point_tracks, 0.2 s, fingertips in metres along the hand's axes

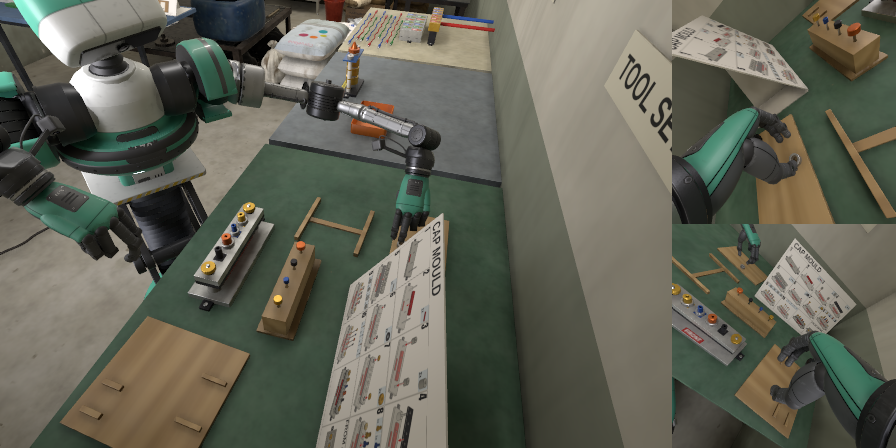R -363 41 607, -4 71 70, 99 13 -8, 39, tips 14 20 124, 24 74 125, 6 74 125, -10 40 66, -22 39 60. L 154 11 903, -6 72 69, 21 -67 71, 37, tips 14 -21 124, 24 -73 126, 6 -73 125, -10 -40 66, -22 -39 60. Base. Camera 702, 4 -72 -70
0: (82.0, 191.8, 0.523)
1: (97.7, 245.8, 0.610)
2: (131.3, 250.5, 0.605)
3 thumb: (0.014, 0.020, 0.124)
4 index: (0.024, 0.074, 0.125)
5 middle: (0.006, 0.074, 0.125)
6 ring: (-0.010, 0.040, 0.066)
7 little: (-0.022, 0.039, 0.060)
10: (407.6, 188.9, 0.821)
11: (399.1, 219.7, 0.924)
12: (397.0, 235.4, 0.883)
13 thumb: (0.014, -0.021, 0.124)
14 index: (0.024, -0.073, 0.126)
15 middle: (0.006, -0.073, 0.125)
16 ring: (-0.010, -0.040, 0.066)
17 little: (-0.022, -0.039, 0.060)
base: (0.000, 0.000, 0.000)

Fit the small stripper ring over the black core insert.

0: (82.1, 191.9, 0.524)
1: (97.7, 245.8, 0.610)
2: (131.4, 250.5, 0.605)
3 thumb: (0.015, 0.020, 0.124)
7 little: (-0.021, 0.039, 0.060)
10: (412.6, 194.5, 0.831)
11: (403.1, 224.0, 0.934)
12: (402.6, 240.0, 0.894)
13 thumb: (0.015, -0.021, 0.124)
17 little: (-0.021, -0.039, 0.059)
